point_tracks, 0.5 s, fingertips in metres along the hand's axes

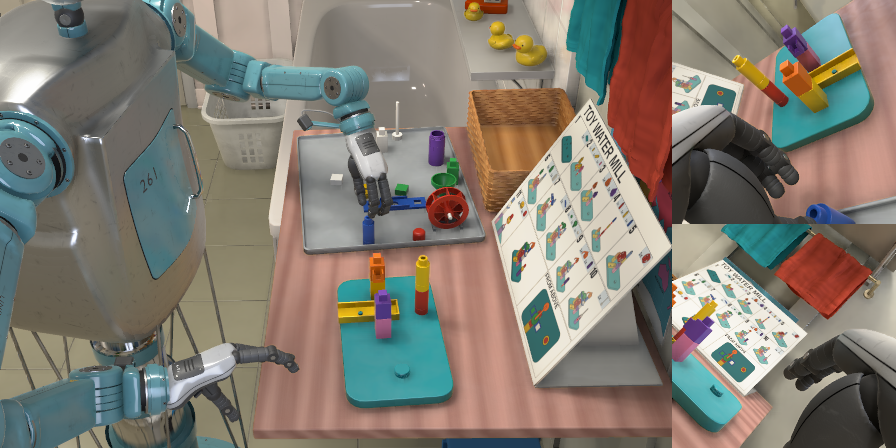R -107 229 1103, 67 47 58, 69 -69 -24, 96, tips 15 -12 123, 21 106 124, 4 106 125. L 60 -35 1455, 5 81 59, -47 -50 73, 29, tips 16 -25 124, 21 -69 125, 4 -69 125. Base. Camera 930, -4 -81 -59
0: (192.4, 355.0, 1.033)
1: (231.4, 413.1, 1.116)
2: (286.6, 360.3, 1.089)
3 thumb: (0.015, -0.012, 0.123)
4 index: (0.021, 0.106, 0.124)
5 middle: (0.004, 0.106, 0.125)
10: (366.1, 147.9, 1.385)
11: (361.0, 197.7, 1.473)
12: (374.1, 210.5, 1.438)
13 thumb: (0.016, -0.025, 0.124)
14 index: (0.021, -0.069, 0.125)
15 middle: (0.004, -0.069, 0.125)
base: (0.000, 0.000, 0.000)

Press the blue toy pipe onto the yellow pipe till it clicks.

0: (192.4, 355.0, 1.033)
1: (231.5, 413.1, 1.116)
2: (286.6, 360.2, 1.089)
10: (365.8, 168.6, 1.411)
11: (360.7, 216.3, 1.499)
12: (373.6, 229.4, 1.464)
13 thumb: (0.015, -0.025, 0.124)
